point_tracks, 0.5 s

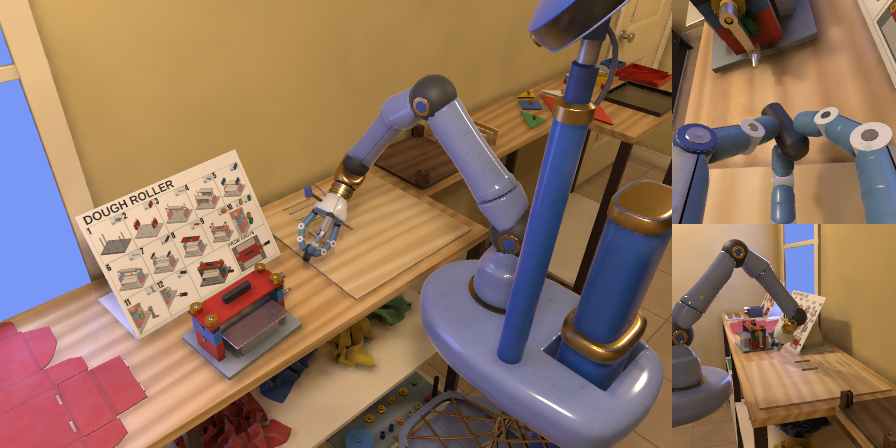R -62 62 1353, -46 87 -16, -19 8 98, 16, tips 0 -14 144, 16 8 145, -15 8 145. Base. Camera 909, -1 -82 -58
0: (332.1, 206.0, 1.372)
1: (311.1, 247.5, 1.335)
2: (309.0, 248.0, 1.370)
3: (0.000, -0.014, 0.144)
4: (0.016, 0.008, 0.145)
5: (-0.015, 0.008, 0.145)
base: (0.000, 0.000, 0.000)

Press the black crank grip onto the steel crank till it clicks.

0: (334.2, 224.6, 1.347)
1: (307.2, 264.0, 1.313)
2: (310.7, 267.2, 1.331)
3: (0.000, -0.005, 0.139)
4: (-0.004, 0.001, 0.134)
5: (0.004, 0.001, 0.135)
